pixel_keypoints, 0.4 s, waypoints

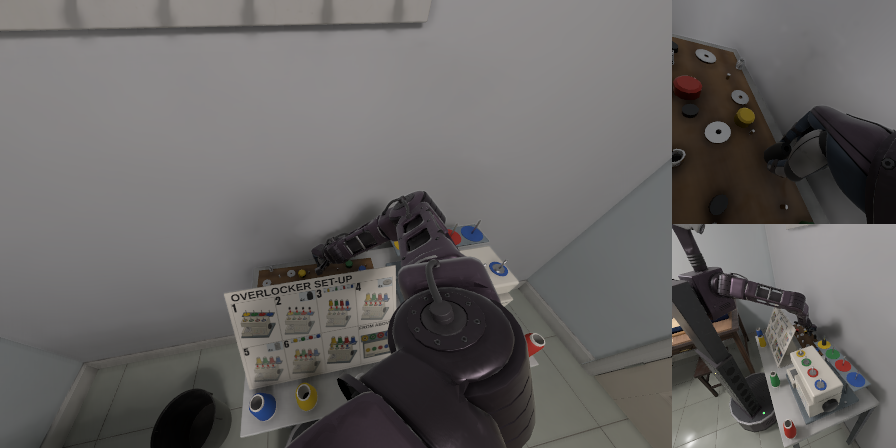R -58 150 829, 0 69 72, -63 -56 54, 10, tips 13 22 105, 13 52 106, 5 37 58, -8 34 52, -17 33 46. Base. Head -45 46. Camera 752, 0 -69 -72

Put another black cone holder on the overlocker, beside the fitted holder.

R488498395491537409487531404t501514497i502487496m500500496r500500497l500500498 B500500500 E501500
